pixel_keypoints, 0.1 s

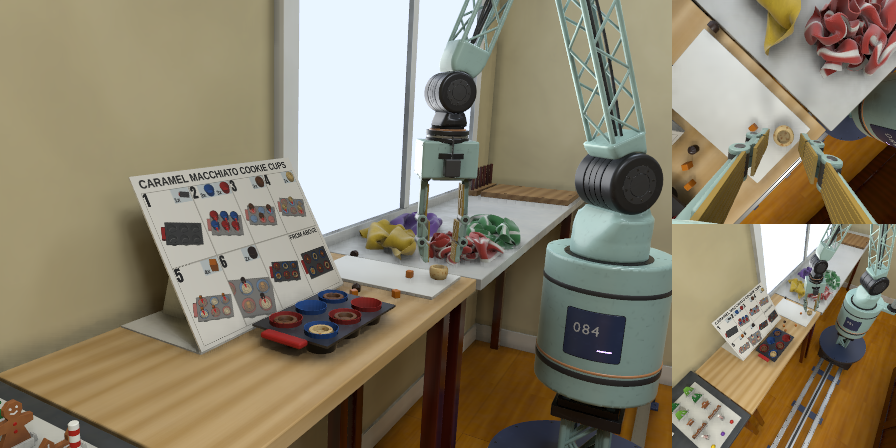R 230 57 1272, -2 98 22, 100 0 7, 55. Base. Camera 397, 2 -98 -21

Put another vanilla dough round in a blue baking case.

R606467503 B500500500
